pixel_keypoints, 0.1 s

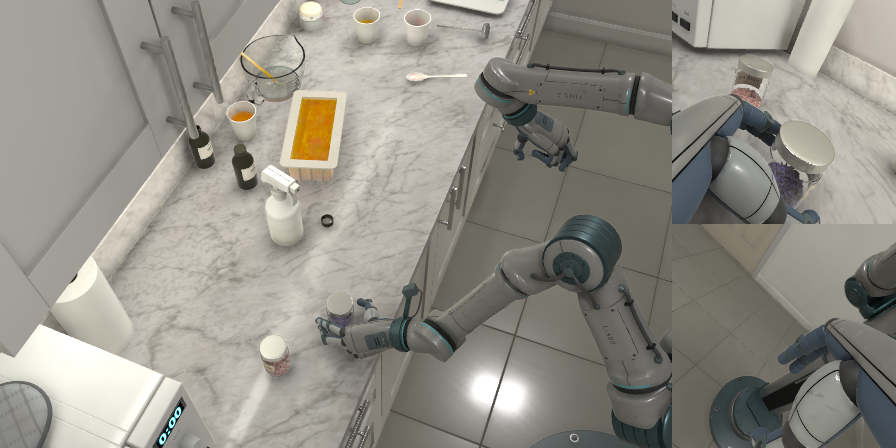R 414 -131 1427, 6 59 80, 95 21 -23, 68, tips 15 6 122, 24 89 123, 6 89 123, -9 31 78, -19 32 70. L 12 178 1404, -41 -29 87, 86 -44 26, 77, tips 15 -1 122, 23 -94 122, 6 -94 123, -9 -31 78, -18 -32 70. Camera 1274, -5 -59 -80

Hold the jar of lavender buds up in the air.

R715338500683395500724407501t500500500i499499500m500500500r500500500l500500501 L532671501525617500485649501t500498500i500502500m500502500r500500500l501500500
